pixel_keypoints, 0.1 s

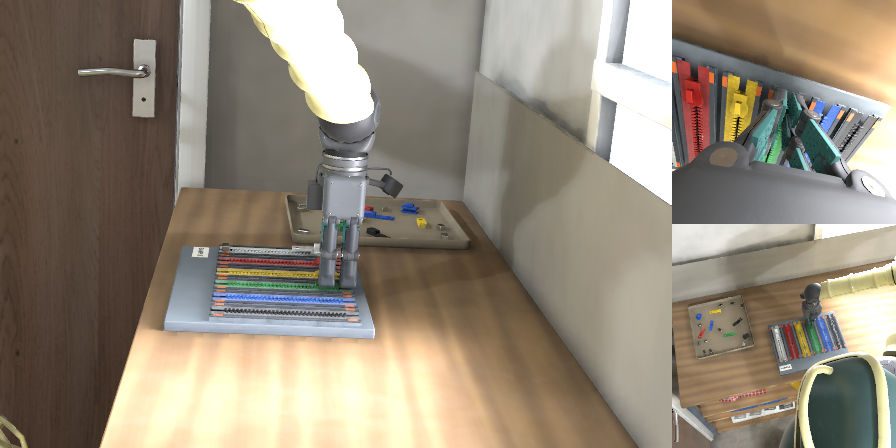R 3 69 1568, -6 96 26, 6 27 -96, 6. Base. Camera 509, 6 -96 -26

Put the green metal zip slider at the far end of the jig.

R506447500500566504502578495 B500500500
